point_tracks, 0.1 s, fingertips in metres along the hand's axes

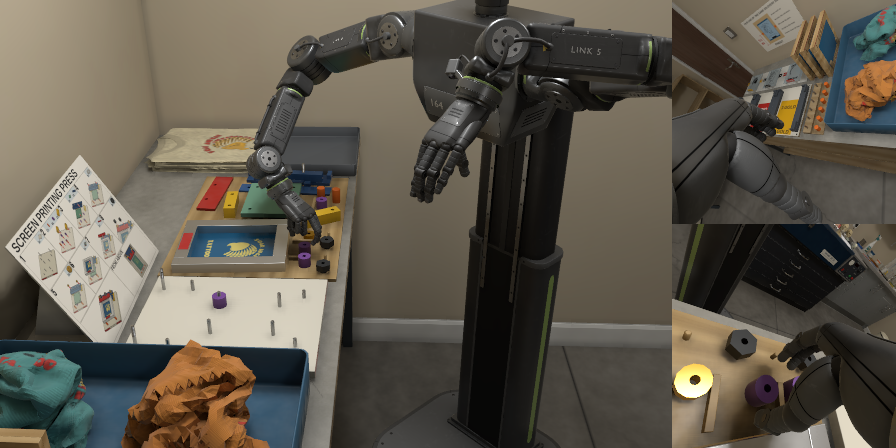R -77 29 1821, 3 88 48, 83 25 -50, 54, tips 13 6 104, 20 73 106, 5 72 105, -8 33 56, -18 33 50. L 150 -61 1077, 2 87 48, 75 -33 57, 81, tips 13 10 103, 18 -89 104, 3 -90 105, -11 -90 102, -24 -88 86. Base. Camera 962, -2 -88 -48
0: (300.5, 190.4, 1.763)
1: (290.6, 231.3, 1.839)
2: (315.4, 239.2, 1.803)
3 thumb: (0.013, 0.006, 0.104)
4 index: (0.020, 0.073, 0.106)
5 middle: (0.005, 0.072, 0.105)
6 ring: (-0.008, 0.033, 0.056)
7 little: (-0.018, 0.033, 0.050)
10: (444.6, 99.5, 1.019)
11: (463.8, 169.6, 1.105)
12: (416.0, 190.8, 1.048)
13 thumb: (0.013, 0.010, 0.103)
14 index: (0.018, -0.089, 0.104)
15 middle: (0.003, -0.090, 0.105)
16 ring: (-0.011, -0.090, 0.102)
17 little: (-0.024, -0.088, 0.086)
base: (0.000, 0.000, 0.000)

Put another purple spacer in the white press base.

0: (300.7, 192.2, 1.765)
1: (291.2, 233.1, 1.841)
2: (315.2, 240.7, 1.805)
3 thumb: (0.013, 0.009, 0.104)
4 index: (0.020, 0.071, 0.105)
5 middle: (0.005, 0.070, 0.105)
6 ring: (-0.008, 0.033, 0.055)
10: (445.0, 99.4, 1.019)
11: (464.1, 169.6, 1.105)
12: (416.3, 190.8, 1.048)
